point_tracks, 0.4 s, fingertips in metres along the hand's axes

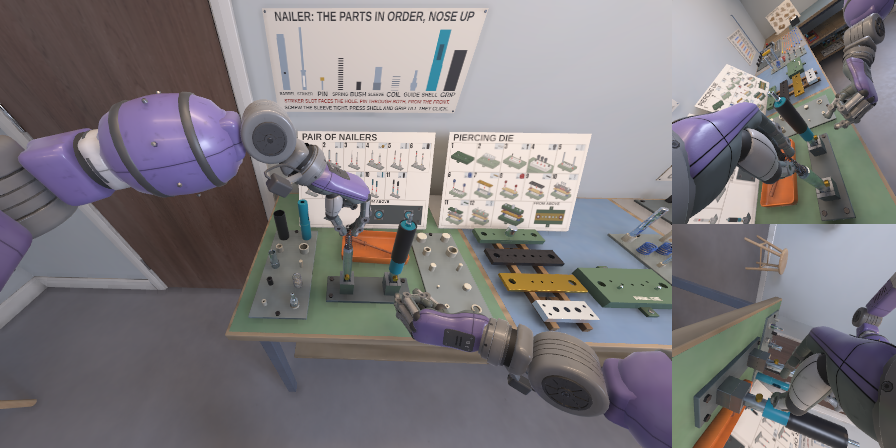R 146 145 448, -22 -36 91, -97 16 -17, 12, tips 15 28 124, 15 66 125, 6 43 74, -10 40 66. L 24 9 434, 5 74 67, -97 19 -14, 6, tips 15 -36 124, 24 -57 125, 6 -58 126, -10 -43 56. Base. Head 10 42. Camera 1294, 0 -74 -67
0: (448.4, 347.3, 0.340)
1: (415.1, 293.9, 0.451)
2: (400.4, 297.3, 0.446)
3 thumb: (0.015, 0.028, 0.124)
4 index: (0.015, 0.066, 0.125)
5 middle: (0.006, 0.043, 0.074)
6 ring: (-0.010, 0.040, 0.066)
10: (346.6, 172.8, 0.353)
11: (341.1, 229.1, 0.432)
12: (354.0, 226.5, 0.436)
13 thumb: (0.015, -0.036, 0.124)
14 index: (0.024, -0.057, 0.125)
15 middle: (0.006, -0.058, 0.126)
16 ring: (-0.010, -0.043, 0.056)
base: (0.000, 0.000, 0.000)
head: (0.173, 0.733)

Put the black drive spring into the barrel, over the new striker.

0: (448.3, 347.3, 0.340)
1: (415.1, 293.9, 0.451)
2: (400.4, 297.3, 0.446)
5 middle: (0.007, 0.043, 0.074)
10: (345.8, 190.9, 0.377)
11: (342.2, 240.9, 0.457)
12: (351.6, 238.9, 0.459)
13 thumb: (0.015, -0.047, 0.121)
14 index: (0.023, -0.053, 0.123)
15 middle: (0.006, -0.051, 0.123)
16 ring: (-0.010, -0.042, 0.056)
